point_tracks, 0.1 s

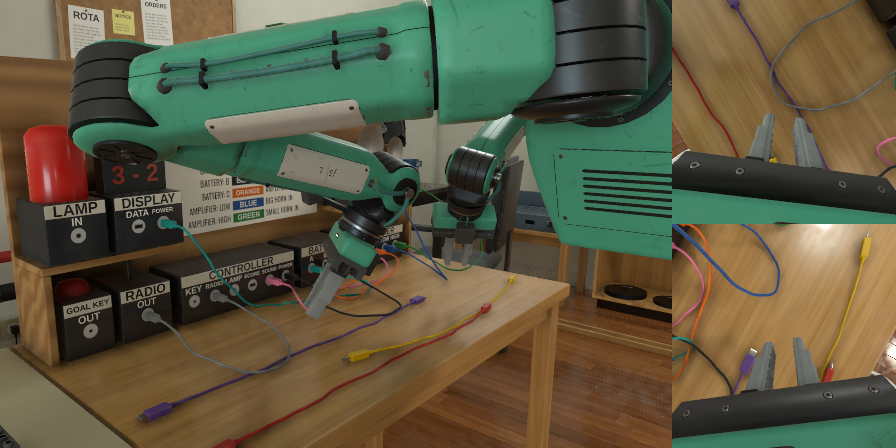R 236 67 1075, 1 76 65, 100 4 -6, 22. L -31 118 797, -50 86 12, -14 -22 97, 22. Base. Camera 359, 0 -98 -19
0: (463.9, 209.5, 0.997)
1: (444.4, 256.6, 1.076)
2: (465.9, 257.6, 1.074)
10: (355.2, 233.8, 0.783)
11: (312.3, 299.1, 0.818)
12: (315.3, 309.6, 0.777)
base: (0.000, 0.000, 0.000)

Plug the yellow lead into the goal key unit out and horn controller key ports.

0: (478.3, 206.3, 1.032)
1: (462.8, 252.1, 1.113)
2: (484.0, 253.2, 1.105)
10: (369.8, 232.7, 0.799)
11: (326.1, 298.8, 0.825)
12: (333.5, 308.6, 0.785)
